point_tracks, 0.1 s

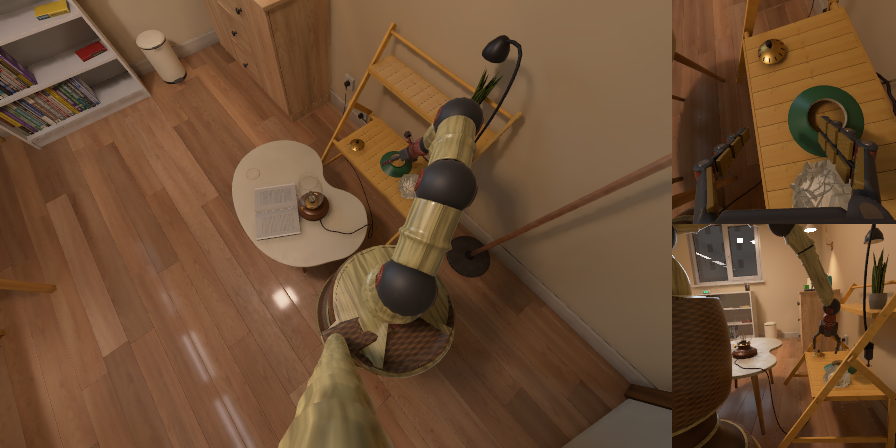R 301 -336 1258, -33 0 94, 87 -39 31, 108. Base. Camera 1182, 0 -37 -93
0: (405.7, 153.1, 1.145)
1: (382.1, 163.1, 1.238)
2: (401.3, 155.8, 1.277)
base: (0.000, 0.000, 0.000)

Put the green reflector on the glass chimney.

0: (408.7, 149.9, 1.178)
1: (387.9, 159.3, 1.288)
2: (409.3, 154.0, 1.306)
